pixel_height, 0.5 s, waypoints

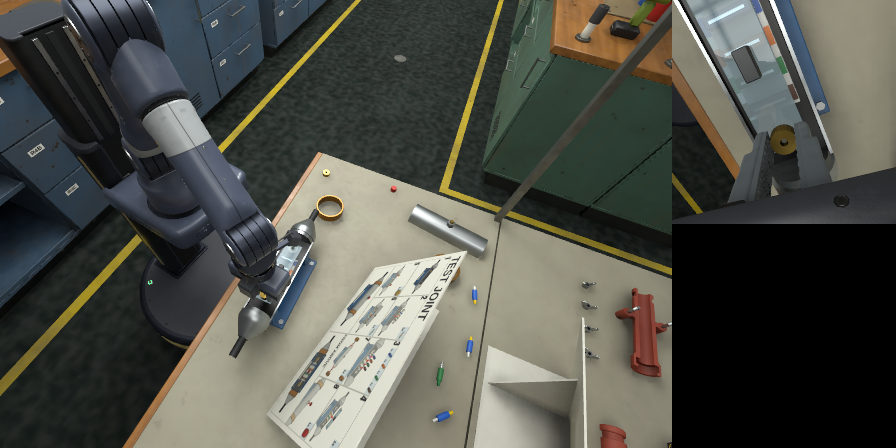R -100 679 271, 0 100 0, 87 0 -49, 21. Base. Camera 785, 7 83 56, 100 -8 0

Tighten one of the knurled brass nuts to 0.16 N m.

R264291106500628500490 B500500500
